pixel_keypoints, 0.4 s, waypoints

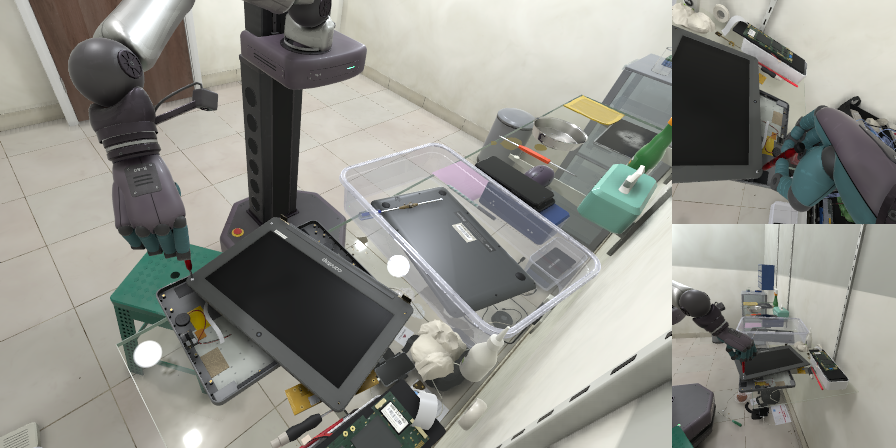R -215 37 513, -4 71 70, 44 64 -63, 1, tips 18 34 107, 19 55 108, 7 45 63, -11 44 56, -22 42 51. Camera 503, 12 -71 -70

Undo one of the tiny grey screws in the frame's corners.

R325428520351528505343540507t500505497i501494496m500500500r500500500l500500500
